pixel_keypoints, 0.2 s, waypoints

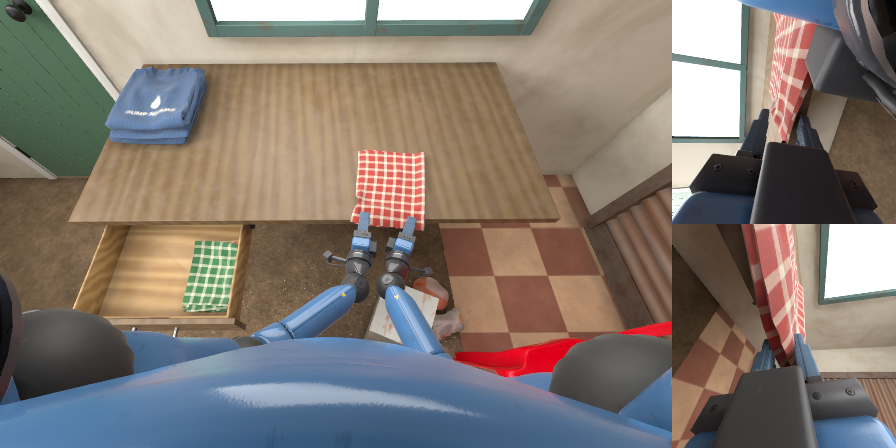R 228 3 909, 37 -73 57, 5 -60 -80, 30. L 84 -7 894, 16 -77 62, -3 62 78, 42. Base. Camera 1594, 0 -47 -88

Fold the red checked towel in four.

R563550486569512496575491468 L522545496525506499528484491 B500500500
